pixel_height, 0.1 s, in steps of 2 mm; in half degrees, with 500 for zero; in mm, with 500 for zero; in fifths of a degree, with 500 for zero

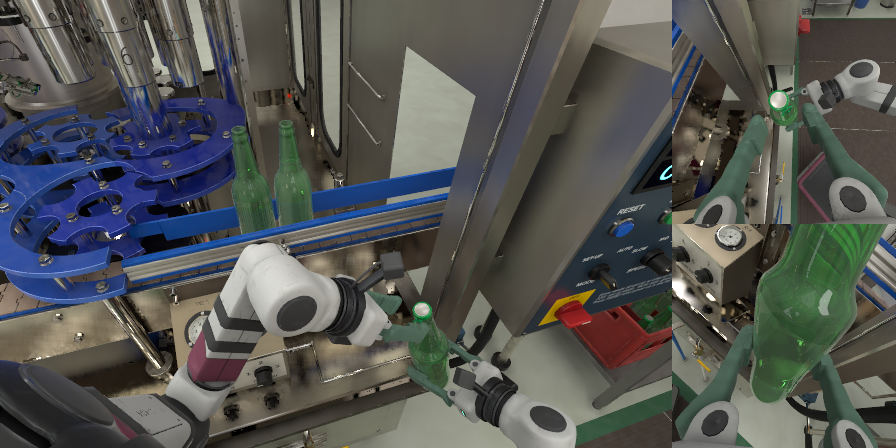R 175 636 310, -56 40 73, 71 -23 67, 67. L 96 448 279, 71 64 28, 48 -16 -86, 44. Head 29 43. Camera 1591, 0 68 73, 100 0 0

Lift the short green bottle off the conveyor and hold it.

R435362472505500484491 L391338555485492501500 E500500
